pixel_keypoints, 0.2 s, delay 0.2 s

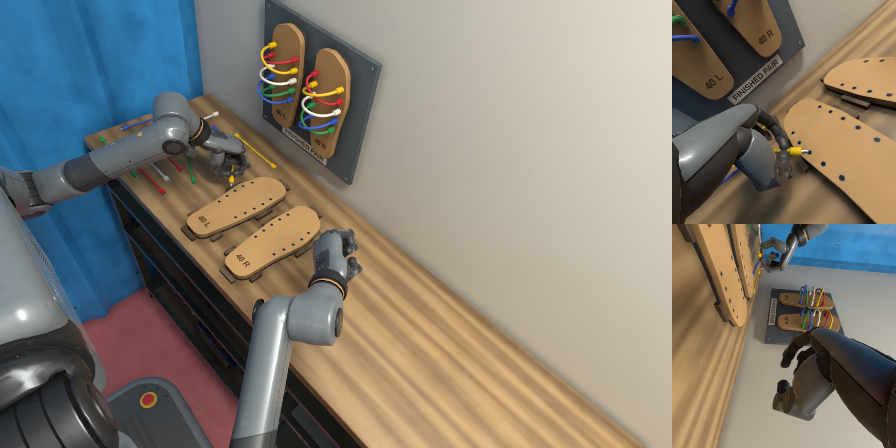R 30 56 812, 59 -4 81, -41 -87 26, 8, tips 17 29 107, 25 64 109, 6 44 75, -13 40 67. L -262 -123 1028, -7 69 72, -85 33 -40, 0, tips 18 -37 108, 24 -51 109, 6 -45 63, -14 -43 56. Base. Camera 779, 15 -64 -75

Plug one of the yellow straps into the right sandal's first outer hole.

R476550500518552499510529501t500500500i500500500m500500500r500500500 L408425412415464448423462440t503476485i498521482m500500500r500501501 B500500500
